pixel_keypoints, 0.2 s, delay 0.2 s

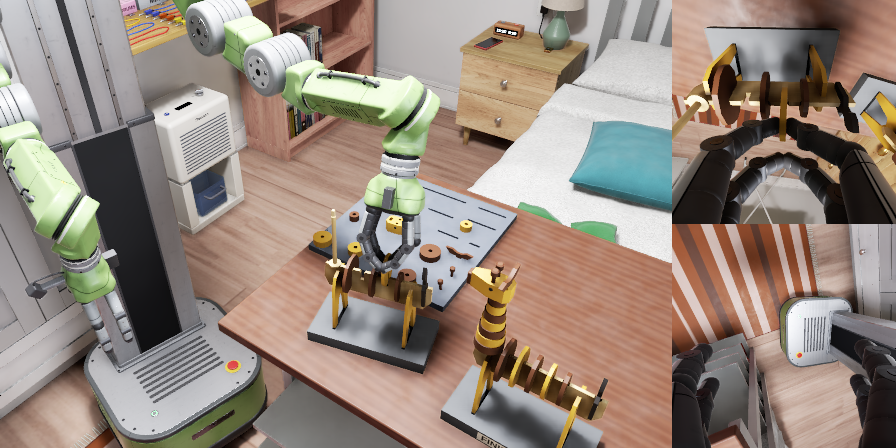R -423 155 1054, -12 66 74, -62 -63 47, 126, tips 18 -74 147, 18 74 147, -18 74 147, -18 -74 147. L 81 62 972, -12 94 32, 92 22 -32, 0, tips 18 6 146, 18 -9 146, -18 -5 145, -18 5 145. Base. Camera 855, -3 -79 -62

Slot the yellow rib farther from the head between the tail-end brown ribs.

R251568500282672500247586500t500500500i500500500m500500500r500500501 L559461510554566510542562510t500478487i500535477m500530480r500470480 B500500500
